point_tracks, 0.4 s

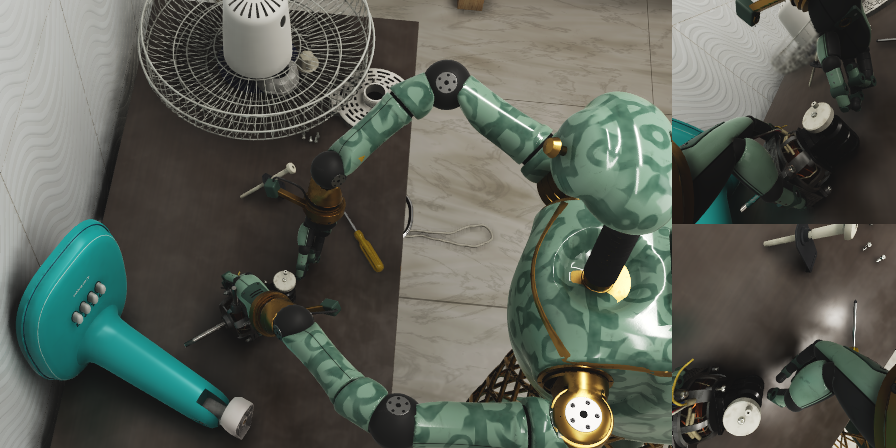R -55 76 1778, -29 95 12, 18 -7 98, 4, tips 13 27 104, 13 51 105, 5 37 62. L -133 127 1735, -15 39 91, 60 77 -23, 71, tips 4 1 103, 19 -84 106, 4 -81 105. Camera 1615, 3 -50 -86
0: (322.3, 198.9, 1.764)
1: (299.1, 271.8, 1.767)
2: (302.2, 270.1, 1.790)
3: (0.013, 0.027, 0.104)
4: (0.013, 0.051, 0.105)
5: (0.005, 0.037, 0.062)
10: (255.8, 278.5, 1.626)
11: (266.1, 328.3, 1.725)
12: (232.0, 282.5, 1.745)
13: (0.004, 0.001, 0.103)
14: (0.019, -0.084, 0.106)
15: (0.004, -0.081, 0.105)

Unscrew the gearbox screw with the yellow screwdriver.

0: (316.3, 189.3, 1.783)
1: (292.0, 260.9, 1.769)
2: (294.5, 261.3, 1.793)
4: (0.013, 0.052, 0.105)
5: (0.005, 0.036, 0.062)
10: (256.4, 279.7, 1.630)
11: (263.8, 325.3, 1.731)
12: (235.5, 286.8, 1.748)
13: (0.015, -0.047, 0.094)
14: (0.017, -0.054, 0.107)
15: (0.003, -0.064, 0.104)
